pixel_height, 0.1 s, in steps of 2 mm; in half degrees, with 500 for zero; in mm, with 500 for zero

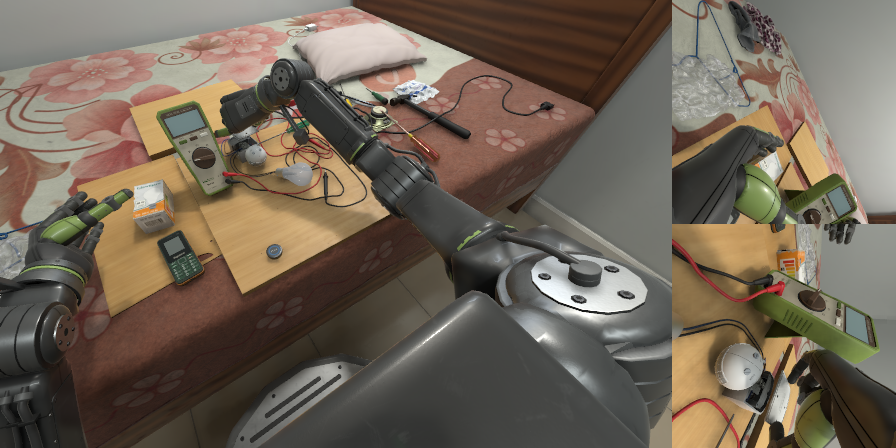R -234 382 600, -34 68 65, -86 5 -50, 33, tips 15 14 110, 15 79 109, 6 45 63, -10 43 56, -22 42 50. L -364 306 292, 26 0 96, 91 -34 -25, 96, tips 15 12 123, 21 -106 124, 4 -106 125, -13 -107 122, -28 -104 102. Camera 979, 0 79 62, 100 0 0

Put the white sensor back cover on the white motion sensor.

R240131296500500500485t500511498i501490497m500500500r500500500l500500500 L101197336
